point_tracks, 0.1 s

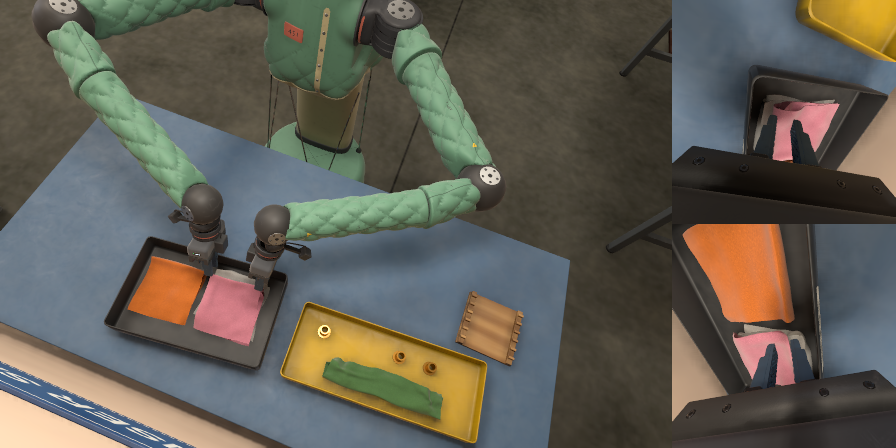R -313 108 1053, -11 72 68, 18 -66 73, 20. L -187 144 1049, -26 68 68, -20 65 -73, 20. Base. Camera 1089, 9 -44 -89
0: (205.3, 232.0, 0.972)
1: (206.8, 271.9, 1.039)
2: (213.1, 260.2, 1.068)
10: (267.4, 250.0, 0.967)
11: (257.4, 286.8, 1.034)
12: (262.8, 274.6, 1.064)
base: (0.000, 0.000, 0.000)

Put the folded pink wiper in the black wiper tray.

0: (201.4, 223.0, 0.953)
1: (203.2, 264.1, 1.020)
2: (209.7, 252.4, 1.049)
10: (271.7, 243.2, 0.947)
11: (261.2, 281.2, 1.014)
12: (266.6, 268.9, 1.044)
